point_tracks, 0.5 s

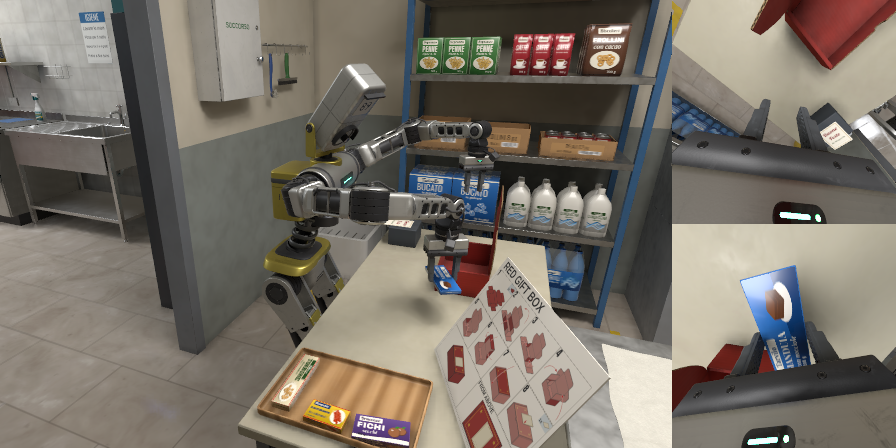R 301 148 1217, 0 93 36, -100 3 -8, 57. L 496 -128 1555, 0 93 36, -98 6 -16, 38. Base. Camera 700, 0 -93 -36
0: (445.5, 236.2, 1.174)
1: (454.8, 274.8, 1.220)
2: (428.1, 275.8, 1.214)
10: (476.0, 154.6, 1.512)
11: (464.6, 187.9, 1.550)
12: (479.7, 187.1, 1.560)
base: (0.000, 0.000, 0.000)

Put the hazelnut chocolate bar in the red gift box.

0: (460.7, 218.5, 1.296)
1: (468.0, 255.5, 1.333)
2: (445.6, 253.7, 1.345)
10: (476.1, 154.5, 1.512)
11: (464.6, 187.8, 1.551)
12: (479.7, 187.0, 1.560)
